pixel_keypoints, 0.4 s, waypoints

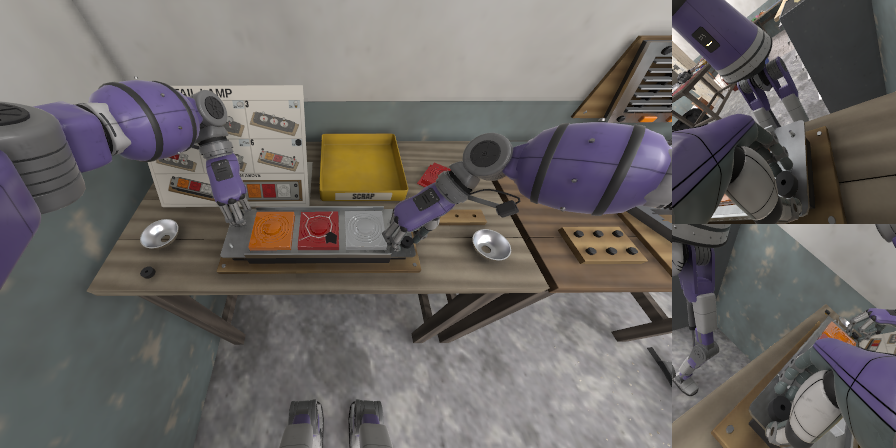R 156 38 529, -1 58 81, -97 20 -15, 33, tips 15 23 124, 24 70 125, 7 71 125, -10 40 66. L -238 -24 575, 0 59 81, -39 -74 54, 32, tips 15 -23 124, 24 -70 125, 6 -70 125, -10 -40 66. Base. Head 0 54. Camera 512, 0 -58 -81

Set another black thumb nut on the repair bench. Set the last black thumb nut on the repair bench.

R585472500578520499560527501t500505500i500495500m500495500r500500500 L380428500399474496403493505t500496500i500508500m500505500r500500499 B500500500 E500499
